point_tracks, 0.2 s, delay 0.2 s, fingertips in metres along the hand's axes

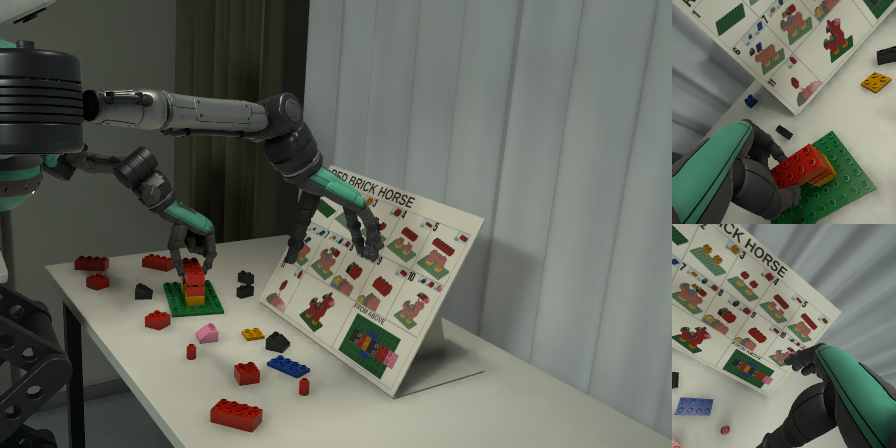R -11 40 1032, -6 96 27, 87 -8 48, 96, tips 15 -12 123, 21 106 124, 4 106 125, -13 107 122, -28 104 102. L -273 86 1380, -7 96 27, -95 2 -32, 15, tips 15 -25 124, 15 -66 125, 7 -45 63, -10 -42 56, -22 -41 51. Camera 537, 6 -96 -27
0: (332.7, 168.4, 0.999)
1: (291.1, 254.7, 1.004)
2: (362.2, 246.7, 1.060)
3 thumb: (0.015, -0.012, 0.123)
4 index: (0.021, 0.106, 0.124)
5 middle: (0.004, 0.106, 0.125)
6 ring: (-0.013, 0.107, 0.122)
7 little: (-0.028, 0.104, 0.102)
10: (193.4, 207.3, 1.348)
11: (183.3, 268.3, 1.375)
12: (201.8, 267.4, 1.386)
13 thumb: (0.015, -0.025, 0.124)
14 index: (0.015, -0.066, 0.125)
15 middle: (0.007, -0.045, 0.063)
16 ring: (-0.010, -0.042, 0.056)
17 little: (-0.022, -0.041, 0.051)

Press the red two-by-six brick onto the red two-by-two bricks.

0: (332.7, 168.4, 0.999)
1: (291.1, 254.7, 1.004)
2: (362.1, 246.7, 1.060)
10: (193.5, 211.3, 1.351)
11: (187.2, 271.8, 1.379)
12: (198.0, 271.3, 1.386)
13 thumb: (0.017, -0.050, 0.116)
14 index: (0.019, -0.042, 0.116)
16 ring: (-0.011, -0.042, 0.056)
17 little: (-0.021, -0.041, 0.051)
